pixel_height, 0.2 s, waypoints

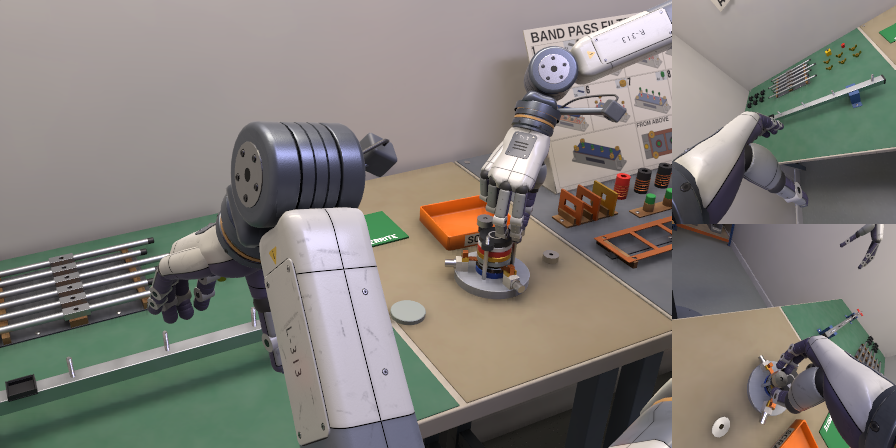R 262 571 972, 1 100 0, -56 1 -83, 29, tips 15 25 124, 24 69 125, 6 69 125, -10 40 66, -22 39 59. L -91 424 544, 0 100 0, 72 0 -70, 96, tips 15 12 123, 21 -106 124, 4 -106 125, -13 -107 122, -28 -104 102. Base. Camera 665, 0 50 86, 100 1 0

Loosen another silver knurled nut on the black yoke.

R516225095500530501500t500500500i500500500m500500500r500500500l500500500 L235327241500500500500 B500500500
